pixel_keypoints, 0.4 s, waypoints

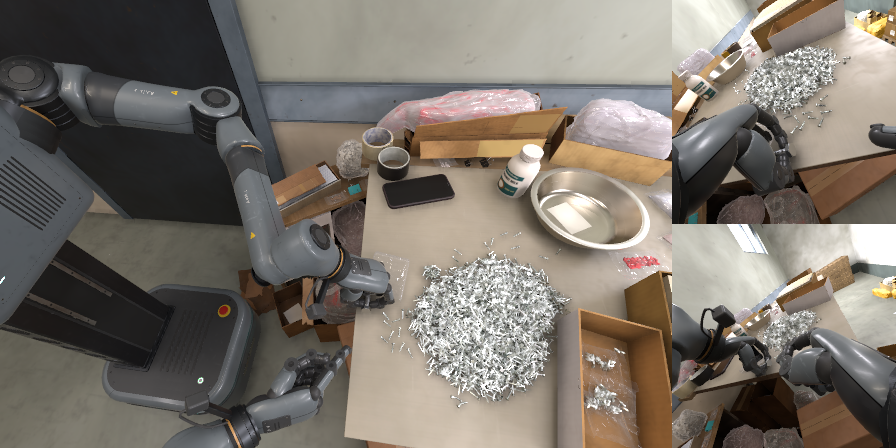R -42 215 527, 24 -54 81, 97 15 -19, 0, tips 35 77 95, 29 107 123, 6 40 65, -13 38 60. L 64 160 614, 4 66 75, -99 15 -8, 0, tips 18 -34 107, 25 -54 109, 6 -45 64, -14 -43 56. Camera 605, -7 -57 -82

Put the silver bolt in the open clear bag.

R448797498t500500500i501505498m500500500r500500500 L540562510533609514541606514t502494498i499505497m500500500r500500500
